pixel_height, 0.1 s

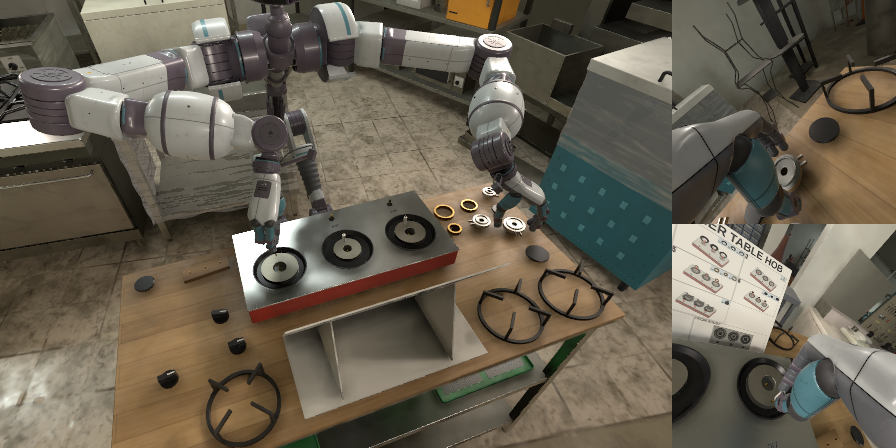R -168 688 641, -2 100 -8, -19 -8 -98, 0, tips 21 46 153, 24 70 155, 9 56 79. L 496 789 798, 0 100 0, -100 0 8, 73, tips 22 -11 153, 34 -104 154, 9 -105 154. Base. Camera 817, -2 70 71, 100 2 0

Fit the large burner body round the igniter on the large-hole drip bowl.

R272242128499500499500t501507498i501494498m500500500 L515222028500500500501t500500500i500500500m500500500 B500500500
